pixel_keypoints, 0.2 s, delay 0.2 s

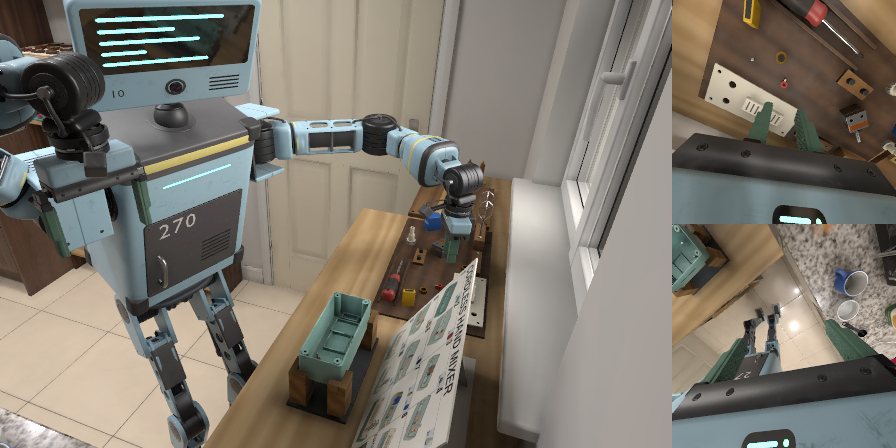R -335 10 656, -2 87 50, -65 37 -66, 110. L 291 76 1157, -2 86 51, 0 -51 86, 32. Base. Camera 760, 2 -87 -50

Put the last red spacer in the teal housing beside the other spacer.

R249394500 L614516526605564525609582526
